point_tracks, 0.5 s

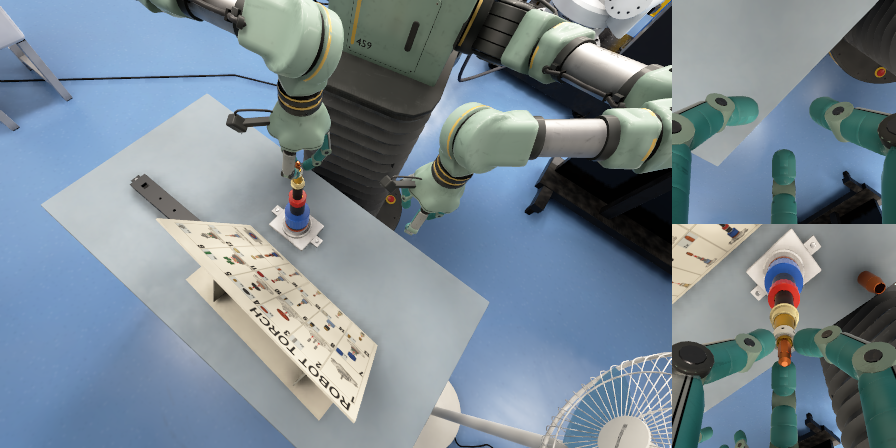R -68 -107 563, -12 41 90, 31 -85 43, 15, tips 0 -16 147, 14 8 146, -13 8 146. L 162 -19 634, -12 41 91, -54 -79 29, 41, tips 0 28 146, 25 -14 146, -25 -14 146. Base. Camera 744, 12 -42 -90
0: (298.6, 115.3, 0.455)
1: (293.7, 171.3, 0.556)
2: (300.8, 156.2, 0.571)
3: (0.000, -0.016, 0.147)
4: (0.014, 0.008, 0.146)
5: (-0.013, 0.008, 0.146)
10: (439.6, 182.5, 0.526)
11: (405.7, 202.0, 0.643)
12: (424.1, 225.5, 0.625)
13: (0.000, 0.028, 0.146)
14: (0.025, -0.014, 0.146)
15: (-0.025, -0.014, 0.146)
base: (0.000, 0.000, 0.000)

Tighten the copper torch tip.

0: (299.3, 114.5, 0.455)
1: (305.8, 168.5, 0.561)
2: (289.9, 157.9, 0.566)
3: (0.000, -0.015, 0.147)
4: (0.014, 0.007, 0.147)
5: (-0.014, 0.008, 0.147)
10: (439.6, 182.5, 0.525)
11: (405.6, 202.0, 0.643)
12: (424.2, 225.6, 0.625)
14: (0.025, -0.015, 0.146)
